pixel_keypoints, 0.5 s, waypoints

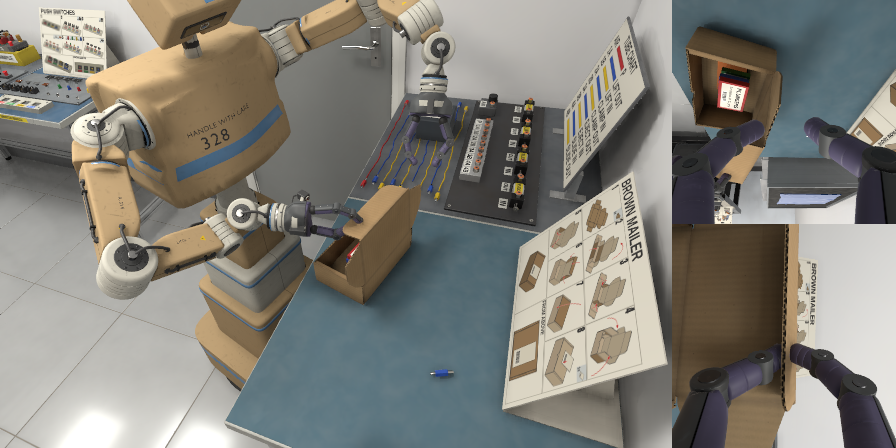R 41 -1 882, 99 8 -8, -1 -68 -73, 0, tips 0 -3 143, 0 10 146. L 204 -148 967, -6 97 25, 97 12 -23, 31, tips 0 24 146, 0 -23 147. Base. Camera 1643, -8 -72 -69

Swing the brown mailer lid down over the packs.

R452454463507480494511464475t500486502i500512500 L594322499601405499575401500t500500500i500500500 B500500500
